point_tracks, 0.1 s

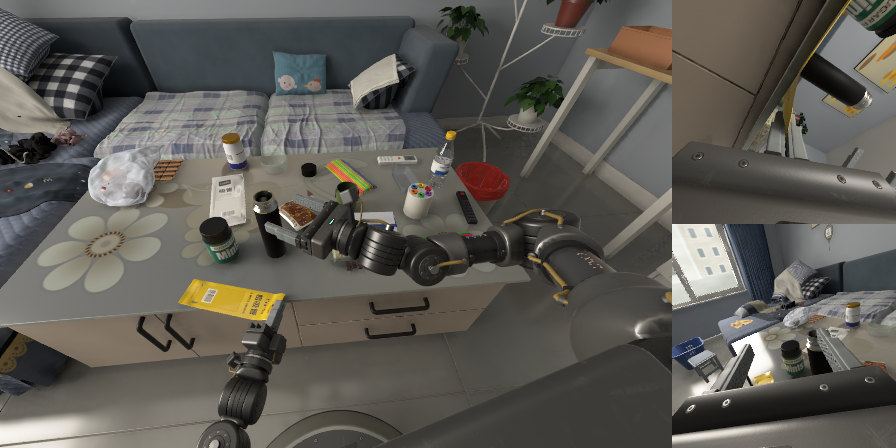R -102 -22 543, -89 -33 33, 46 -63 62, 85. L -144 209 679, 20 -69 70, -29 -72 -63, 2. Base. Camera 1097, 0 -70 -71
0: (337.3, 232.1, 0.504)
1: (269.2, 228.9, 0.511)
2: (299.2, 197.4, 0.576)
10: (259.9, 353.6, 0.595)
11: (276.7, 302.9, 0.672)
12: (280.3, 307.4, 0.685)
base: (0.000, 0.000, 0.000)

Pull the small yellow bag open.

0: (337.6, 232.2, 0.503)
1: (269.4, 229.0, 0.510)
2: (299.4, 197.3, 0.575)
10: (255.0, 348.7, 0.579)
11: (272.2, 297.1, 0.655)
12: (276.9, 301.3, 0.667)
